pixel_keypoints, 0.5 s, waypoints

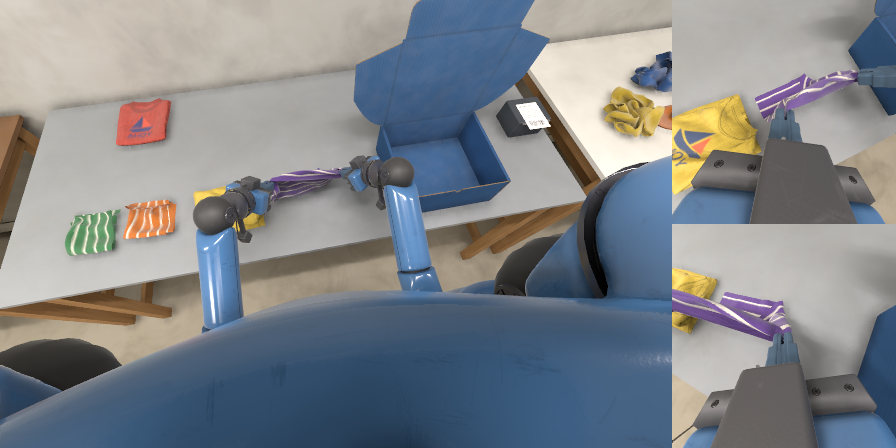R 29 -149 801, -48 -17 86, 72 -63 28, 2. L -181 -98 724, 23 -37 90, 95 29 -13, 2. Base. Camera 1594, 0 -40 -92

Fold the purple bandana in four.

R534451528507451524514443527 L417498536442482535433477536 B500500500
